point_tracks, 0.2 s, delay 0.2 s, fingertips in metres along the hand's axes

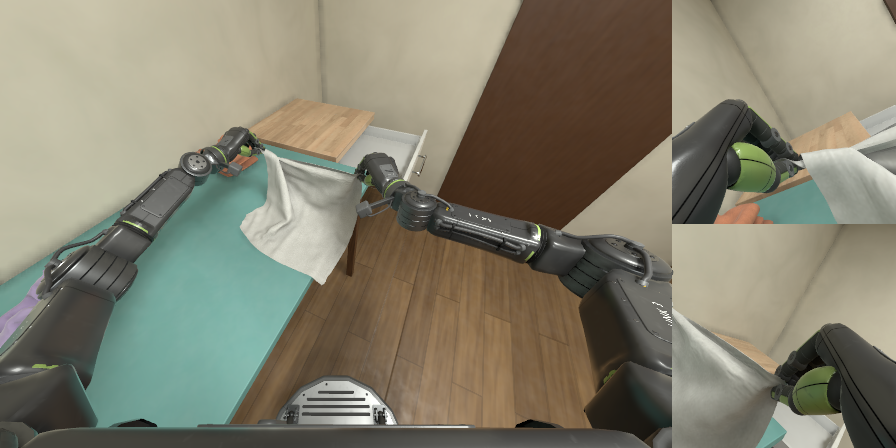R 66 -136 615, -33 -5 94, -15 -98 -11, 0, tips 14 41 125, 21 51 126, 4 51 126, -12 47 121, -28 49 109. L -242 -239 712, 36 -4 93, -19 98 11, 0, tips 15 -41 125, 21 -51 126, 4 -49 127, -13 -47 122, -28 -49 109. Base. Head 0 48. Camera 1353, 0 -67 -74
0: (381.7, 165.1, 0.502)
1: (359.4, 177.2, 0.616)
2: (358.4, 169.9, 0.614)
3 thumb: (0.014, 0.041, 0.125)
4 index: (0.021, 0.051, 0.126)
5 middle: (0.004, 0.051, 0.126)
6 ring: (-0.012, 0.047, 0.121)
7 little: (-0.028, 0.049, 0.109)
10: (228.6, 135.5, 0.601)
11: (258.5, 151.1, 0.714)
12: (259.4, 144.7, 0.711)
13 thumb: (0.015, -0.041, 0.125)
14 index: (0.021, -0.051, 0.126)
15 middle: (0.004, -0.049, 0.127)
16 ring: (-0.013, -0.047, 0.122)
17 little: (-0.028, -0.049, 0.109)
base: (0.000, 0.000, 0.000)
head: (0.001, 0.837)

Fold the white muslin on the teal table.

0: (384.7, 165.3, 0.526)
1: (362.4, 175.4, 0.640)
2: (361.5, 168.3, 0.637)
3 thumb: (0.017, 0.060, 0.118)
4 index: (0.020, 0.039, 0.121)
5 middle: (0.004, 0.045, 0.123)
7 little: (-0.028, 0.050, 0.109)
10: (236.7, 137.0, 0.624)
11: (264.3, 150.5, 0.737)
12: (265.1, 144.3, 0.734)
13 thumb: (0.017, -0.060, 0.118)
14 index: (0.020, -0.040, 0.121)
15 middle: (0.005, -0.042, 0.123)
16 ring: (-0.013, -0.048, 0.122)
17 little: (-0.028, -0.050, 0.109)
